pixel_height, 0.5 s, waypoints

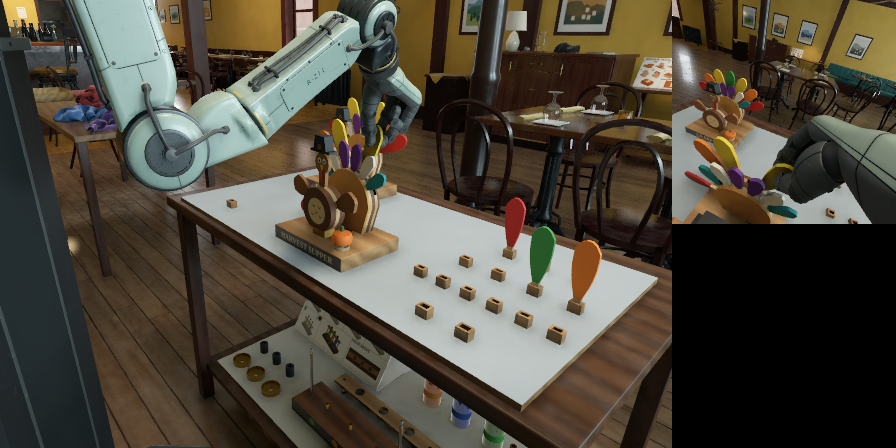R 78 176 884, -21 94 28, 77 -2 64, 1, tips 19 47 148, 30 67 149, 7 66 150, -14 51 67. Base. Camera 420, 0 38 93, 100 -1 0

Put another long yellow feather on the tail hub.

R373138239500500500499t500511496i499494498m500493496r500500500 B500500500
